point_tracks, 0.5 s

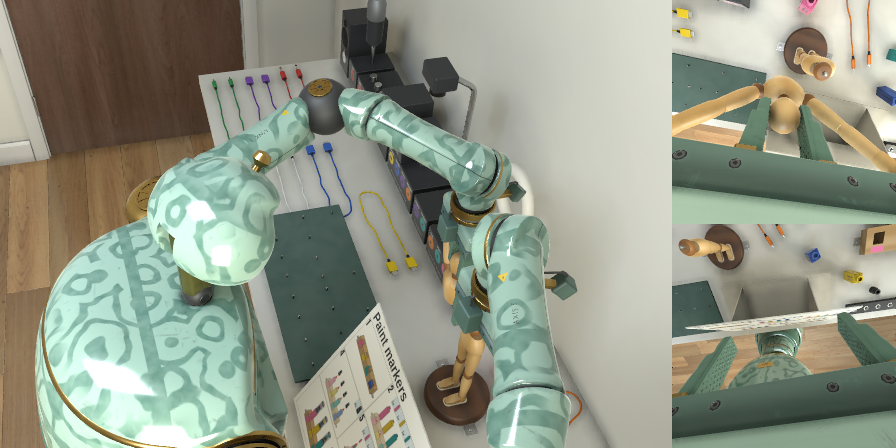R 193 171 1045, -4 69 72, 34 69 -64, 110. L 206 66 1302, -3 68 73, 25 71 -66, 29. Base. Camera 1322, 4 -69 -72
0: (495.4, 294.6, 0.958)
1: (457.4, 313.5, 1.087)
2: (501.4, 390.5, 1.003)
10: (469.5, 212.5, 1.215)
11: (463.4, 273.3, 1.286)
12: (453.1, 251.3, 1.318)
base: (0.000, 0.000, 0.000)

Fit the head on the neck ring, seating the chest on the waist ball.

0: (495.3, 294.8, 0.958)
1: (457.4, 313.6, 1.086)
2: (501.4, 390.6, 1.003)
10: (505.2, 208.4, 1.142)
11: (493.8, 265.9, 1.223)
12: (488.9, 256.5, 1.236)
